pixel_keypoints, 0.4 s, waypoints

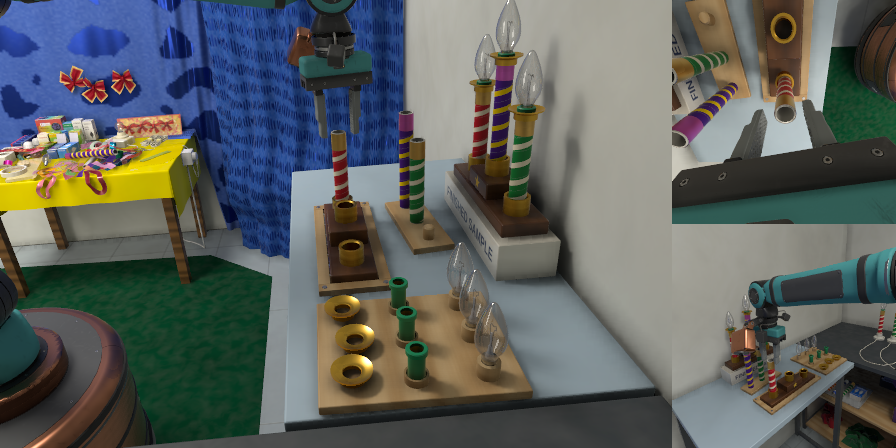R 5 -164 884, 6 89 45, -96 17 -21, 45. Camera 430, -6 -89 -45

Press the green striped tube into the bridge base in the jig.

R513183454535296458497304457
